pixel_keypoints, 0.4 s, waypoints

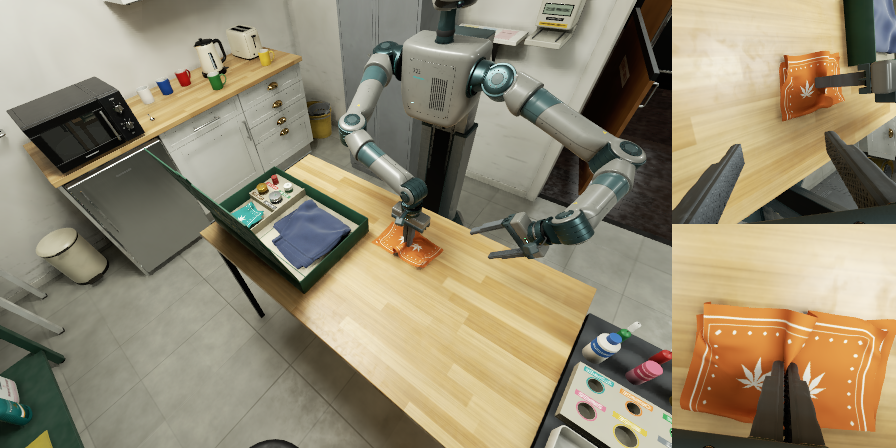R 272 69 1188, 11 67 74, -71 -47 53, 3. L 470 61 1000, -42 20 89, -63 -77 -12, 90. Base. Camera 978, -11 -67 -74

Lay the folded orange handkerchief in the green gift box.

R574471448573507455570504450 L681518500 B500500500
